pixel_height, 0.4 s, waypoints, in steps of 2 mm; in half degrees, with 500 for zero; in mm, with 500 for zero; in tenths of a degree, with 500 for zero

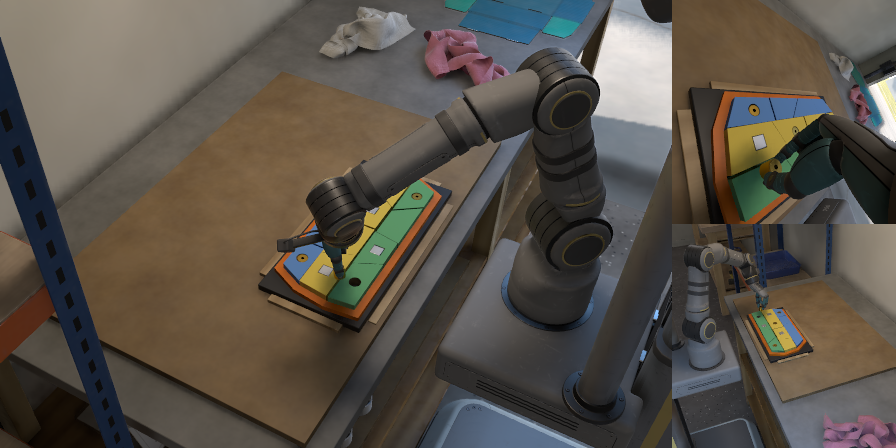R 14 872 824, 11 99 -12, -2 12 99, 6, tips 13 25 104, 13 51 106, 6 37 53. Base. Camera 1798, 1 69 73, 100 -1 0

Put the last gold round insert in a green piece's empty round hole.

R353264462498501497494t502511497i501490496m500500501 B500500500
